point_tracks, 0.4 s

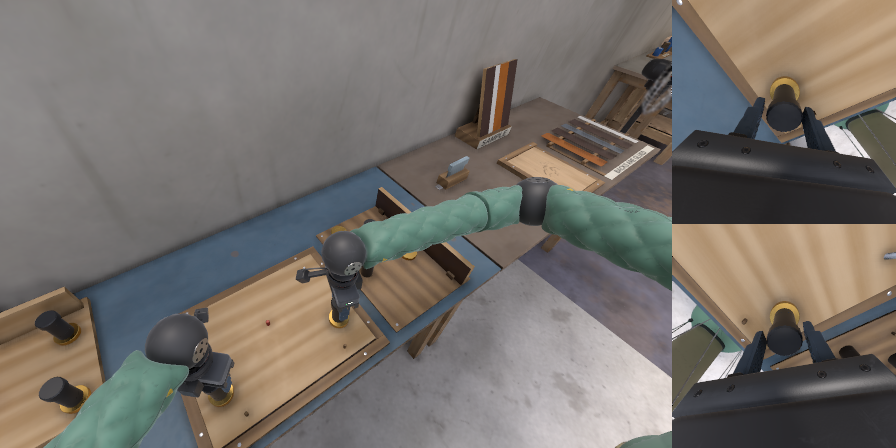R 9 198 773, -3 68 74, -29 -71 64, 52. L -254 327 644, -3 68 74, 99 12 -7, 52. Base. Camera 795, 3 -68 -74
0: (340.8, 276.7, 0.685)
1: (343.1, 316.8, 0.750)
2: (334.5, 291.0, 0.796)
10: (193.6, 361.5, 0.556)
11: (228.2, 384.8, 0.642)
12: (194.2, 379.4, 0.647)
base: (0.000, 0.000, 0.000)

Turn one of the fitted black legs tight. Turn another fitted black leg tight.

0: (341.0, 276.7, 0.684)
1: (352.7, 308.5, 0.765)
2: (325.3, 298.4, 0.781)
10: (193.1, 361.5, 0.555)
11: (226.4, 369.1, 0.662)
12: (194.7, 395.8, 0.626)
